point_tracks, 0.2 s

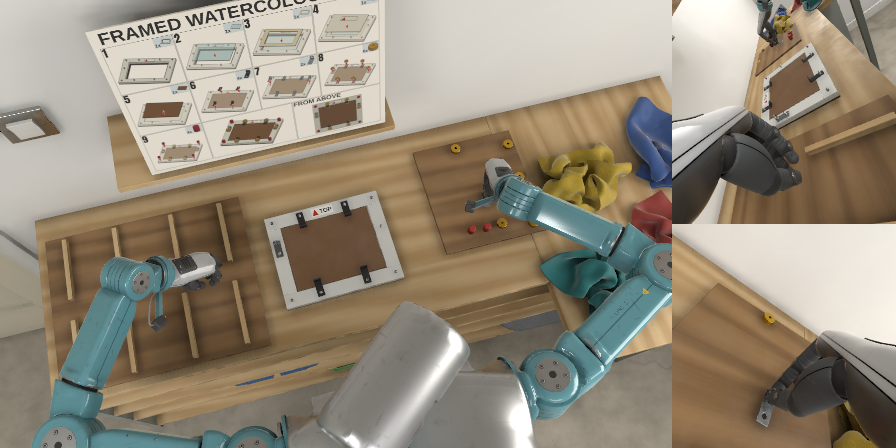R 342 -76 1432, 0 36 93, 6 -93 36, 0, tips 15 41 124, 17 53 125, 7 44 74. L -267 118 1294, 0 35 93, -81 54 -21, 5, tips 15 -37 125, 24 -57 125, 6 -57 126. Base. Camera 2159, 0 -36 -93
0: (499.1, 165.6, 1.320)
1: (486.4, 193.3, 1.428)
2: (486.1, 185.3, 1.435)
3: (0.015, 0.041, 0.124)
4: (0.017, 0.053, 0.125)
5: (0.007, 0.044, 0.074)
10: (192.1, 263.3, 1.182)
11: (199.2, 284.1, 1.291)
12: (209.9, 277.1, 1.297)
13: (0.015, -0.037, 0.125)
14: (0.024, -0.057, 0.125)
15: (0.006, -0.057, 0.126)
base: (0.000, 0.000, 0.000)

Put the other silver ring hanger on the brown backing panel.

0: (498.9, 162.5, 1.303)
1: (486.0, 190.8, 1.411)
2: (485.8, 182.7, 1.419)
3: (0.016, 0.052, 0.121)
4: (0.018, 0.043, 0.122)
5: (0.007, 0.044, 0.071)
10: (192.1, 263.3, 1.182)
11: (199.2, 284.1, 1.291)
12: (209.8, 277.1, 1.297)
